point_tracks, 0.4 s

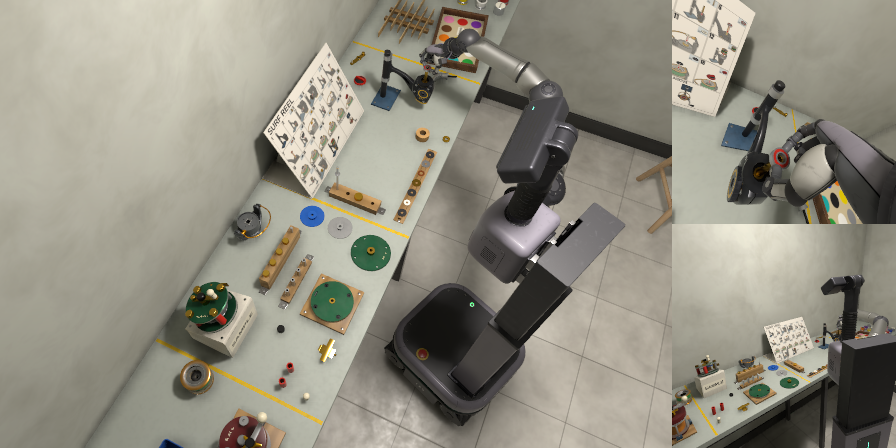R 306 -518 1815, -18 59 79, -56 -72 41, 12, tips 15 22 90, 15 56 92, 5 37 53, -8 36 48. Base. Camera 1515, 0 -50 -87
0: (437.9, 37.9, 1.720)
1: (429.3, 71.4, 1.808)
2: (423.2, 65.7, 1.821)
3: (0.015, 0.022, 0.090)
4: (0.015, 0.056, 0.092)
5: (0.005, 0.037, 0.053)
6: (-0.008, 0.036, 0.048)
base: (0.000, 0.000, 0.000)

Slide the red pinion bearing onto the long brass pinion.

0: (437.2, 40.9, 1.730)
1: (427.5, 73.0, 1.821)
2: (423.7, 69.4, 1.829)
3: (0.015, 0.025, 0.089)
4: (0.016, 0.050, 0.090)
